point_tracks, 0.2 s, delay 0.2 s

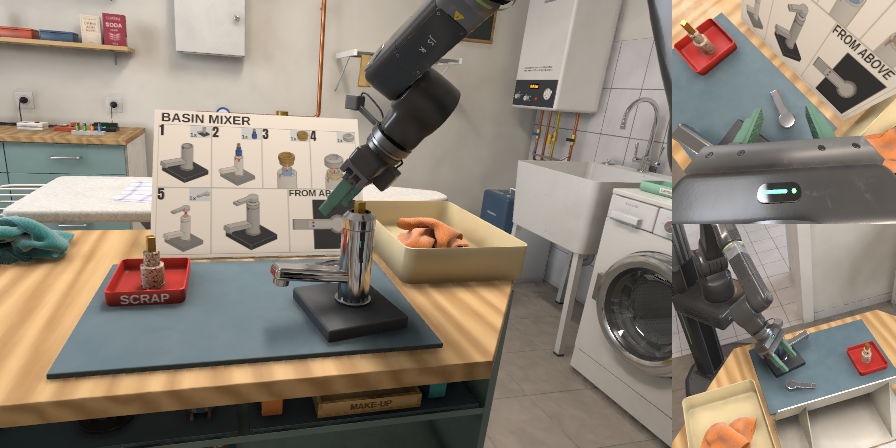R 2 -36 760, -58 64 50, 43 -27 86, 61. Camera 330, 6 -95 -29
0: (380.9, 150.6, 0.700)
1: (325.3, 207.7, 0.725)
2: (346.0, 196.6, 0.795)

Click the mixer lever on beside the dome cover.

0: (372.3, 187.9, 0.738)
1: (323.7, 246.6, 0.750)
2: (340.9, 234.2, 0.823)
